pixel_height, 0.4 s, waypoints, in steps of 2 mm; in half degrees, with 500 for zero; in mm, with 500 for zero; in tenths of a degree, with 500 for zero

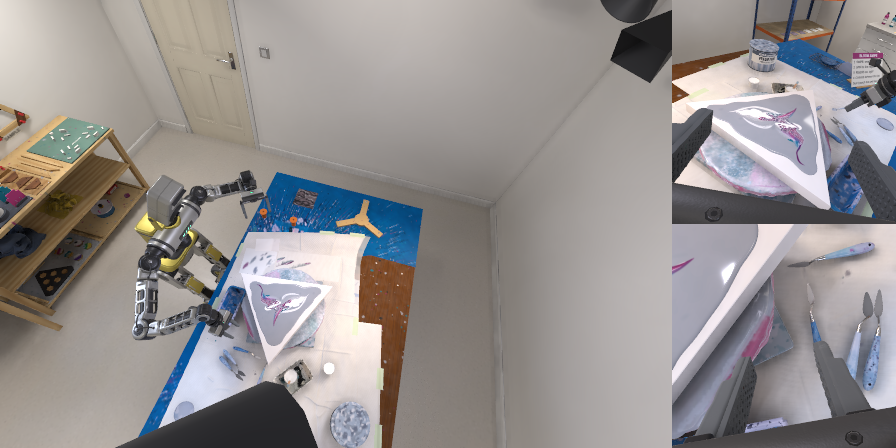R -377 1512 368, 45 88 -14, -30 0 -95, 47. L -304 1270 892, 36 29 -88, -93 0 -38, 110. Base. Camera 2489, 6 83 55, 100 -7 0

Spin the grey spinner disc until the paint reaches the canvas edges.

R244311487500503500487 L257212610 B500500500
